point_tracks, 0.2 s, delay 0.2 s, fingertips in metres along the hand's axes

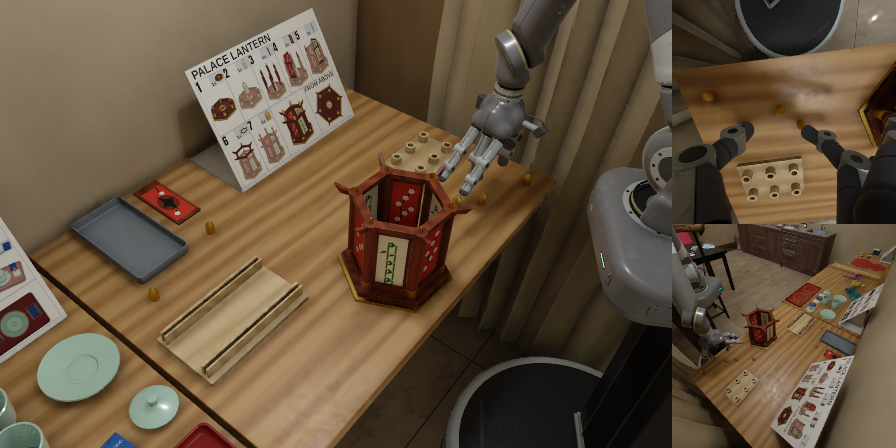R 339 -127 1374, -5 75 66, -75 41 -52, 64, tips 0 -53 176, 30 125 157, 0 34 178, -30 125 157. Base. Camera 969, 2 -72 -69
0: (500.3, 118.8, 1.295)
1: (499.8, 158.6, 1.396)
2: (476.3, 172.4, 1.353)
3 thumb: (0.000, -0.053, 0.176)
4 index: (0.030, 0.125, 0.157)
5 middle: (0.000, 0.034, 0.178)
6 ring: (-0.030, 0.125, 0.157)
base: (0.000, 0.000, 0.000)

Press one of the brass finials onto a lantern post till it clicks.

0: (496.5, 139.2, 1.332)
1: (492.8, 178.0, 1.428)
2: (476.4, 188.1, 1.397)
3 thumb: (0.000, -0.034, 0.176)
5 middle: (0.000, 0.027, 0.178)
